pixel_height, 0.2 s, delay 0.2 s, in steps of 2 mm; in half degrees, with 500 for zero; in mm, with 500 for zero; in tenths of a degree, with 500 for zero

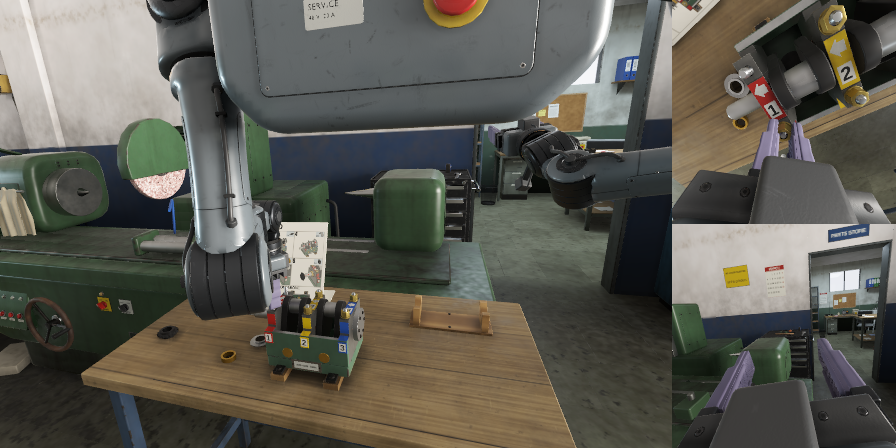R 413 37 855, 12 -19 97, 99 -10 -14, 80. L -173 397 753, -1 100 0, 56 0 -83, 16. Base. Camera 1370, -1 28 96, 100 5 0

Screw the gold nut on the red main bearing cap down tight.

R511129666 L271300487500500500515 B500500500
